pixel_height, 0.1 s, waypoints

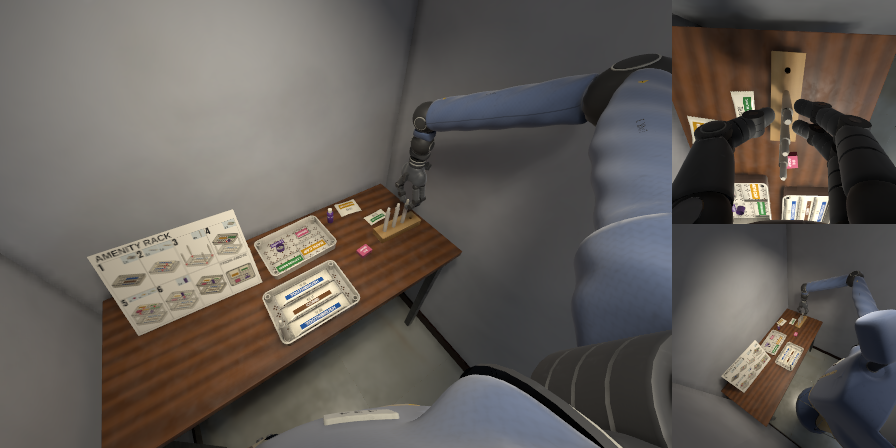R 293 707 791, 0 100 0, 51 0 -86, 23, tips 0 -24 176, 15 22 178, -15 23 178. Base. Head -15 47. Camera 866, 0 73 68, 100 0 0

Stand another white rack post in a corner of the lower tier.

R405203141501500500493t500505500i500495500m500496500 B500500500 E500500
